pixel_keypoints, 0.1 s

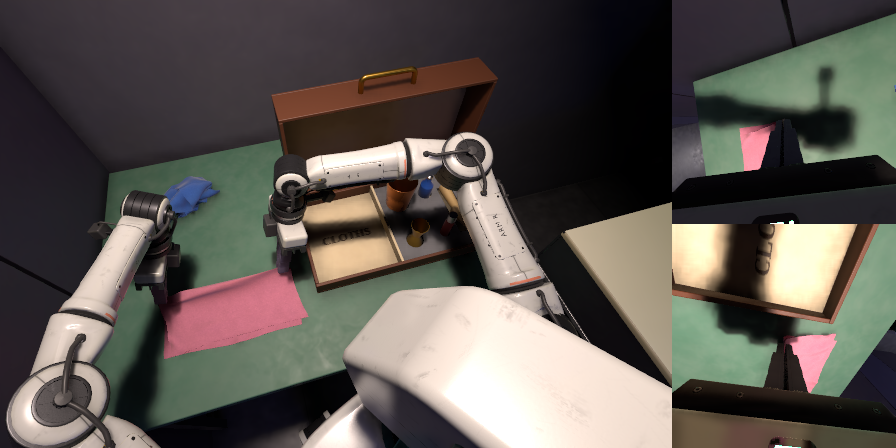R -123 96 782, -17 70 70, 34 71 -62, 3. L -384 160 746, -25 70 66, -21 -71 67, 2. Base. Camera 1584, -1 -53 -85

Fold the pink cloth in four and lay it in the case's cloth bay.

R449501538445548534447562529 L327549540329595529329604535 B500500500
